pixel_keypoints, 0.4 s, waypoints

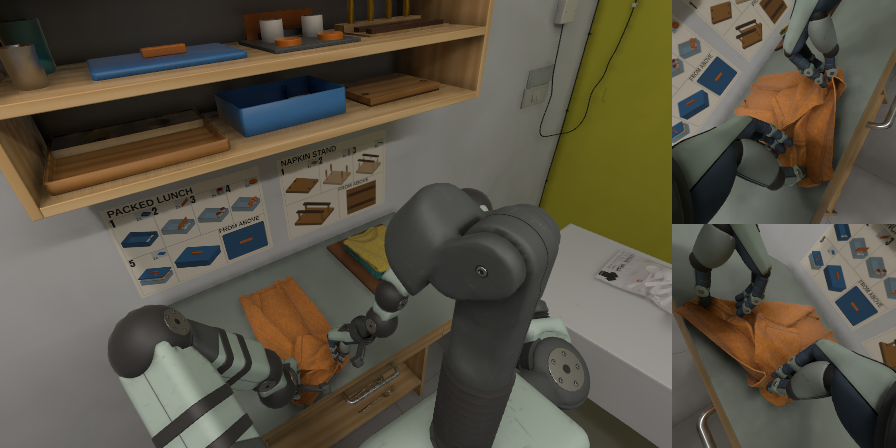R 7 331 911, -3 86 51, -79 -33 51, 1, tips 13 31 106, 17 45 106, 4 45 105, -11 39 102. L -93 380 849, 13 79 60, 21 56 -80, 31, tips 13 -18 105, 19 -61 107, 3 -62 106, -12 -63 103. Base. Camera 800, -6 -83 -55

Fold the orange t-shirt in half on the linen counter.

R504644500504698502500694498t501523491i500487495m500495498r500499499 L449700495462764489458726502t499508499i499493498m501495499r502494500
